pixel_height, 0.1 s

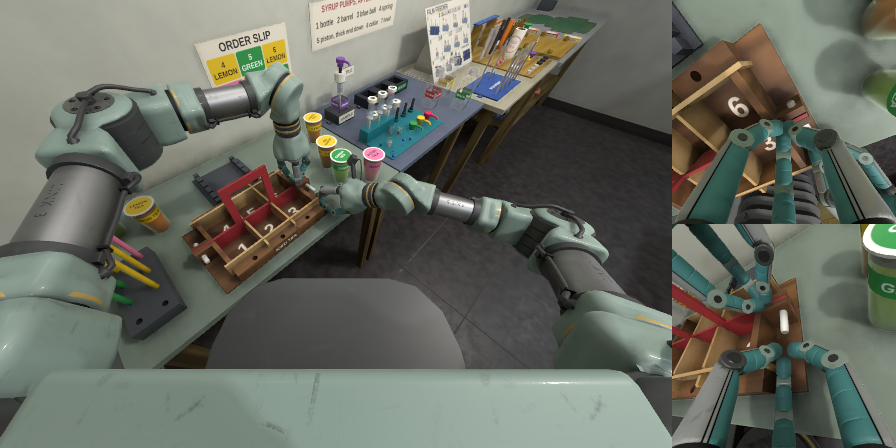R -38 476 441, -78 47 41, 59 77 23, 8, tips 0 -11 146, 11 6 146, -10 6 147. L -111 443 481, 0 100 1, 70 -1 72, 0, tips 0 6 147, 6 -4 147, -6 -4 147. Base. Head 0 54. Camera 512, 0 81 59, 100 0 0

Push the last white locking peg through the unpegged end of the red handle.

R322196035500500500492t500504500i496498500m505498500 L297182055499500500500t500493497i490506495m508505496 B500500500
